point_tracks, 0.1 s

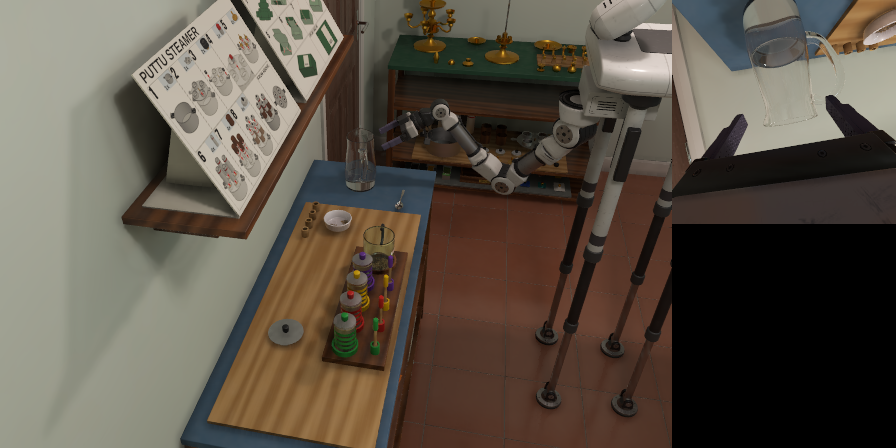R 175 -312 2300, -87 41 28, 2 59 -81, 110. Base. Camera 2113, -2 -80 -60
0: (412.8, 122.1, 2.266)
1: (381.6, 128.8, 2.352)
2: (384.6, 146.0, 2.247)
base: (0.000, 0.000, 0.000)

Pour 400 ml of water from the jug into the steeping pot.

0: (407.3, 128.3, 2.280)
1: (376.4, 134.8, 2.365)
2: (379.2, 152.1, 2.261)
